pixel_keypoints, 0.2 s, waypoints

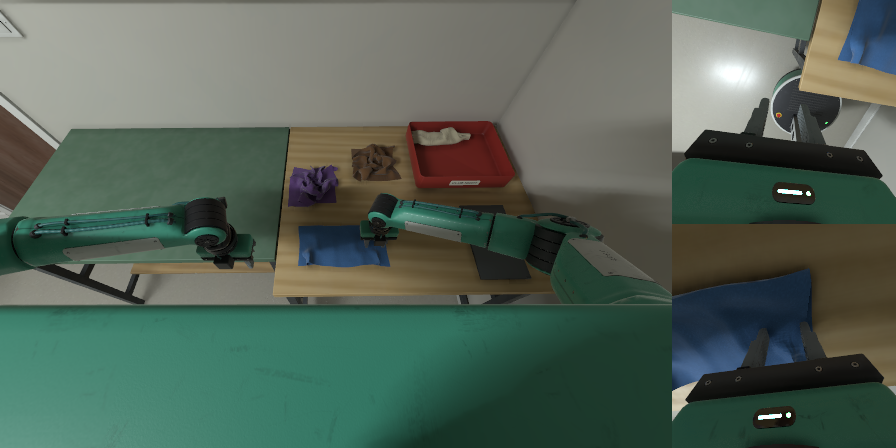R 130 66 887, 1 49 87, 100 -1 0, 44. L -244 100 674, -1 50 87, 100 0 1, 41. Base. Head 0 60. Camera 816, 0 -50 -87

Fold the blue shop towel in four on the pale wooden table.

R542503504529529504545529503 L387526501416557501392557501 B500500500 E500500
